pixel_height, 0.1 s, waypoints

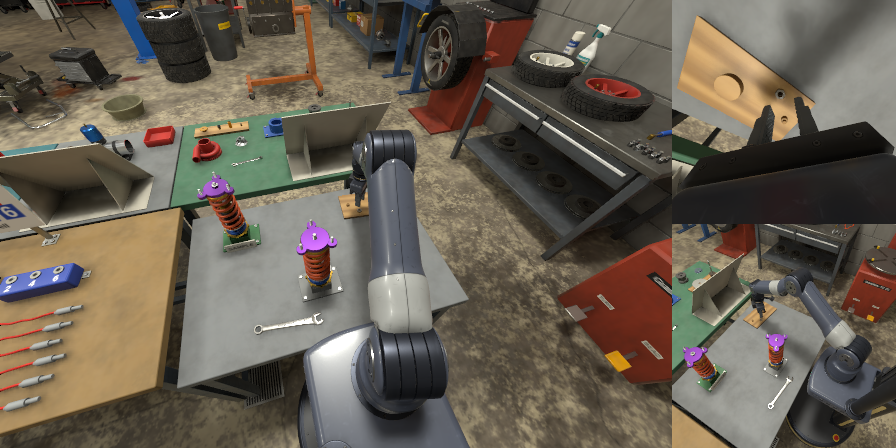R 95 715 683, 2 100 -1, -44 -1 -90, 32. Base. Head -16 52. Camera 802, 0 79 62, 100 0 0

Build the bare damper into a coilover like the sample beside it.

R359199078502493502500 B500500500 E497498
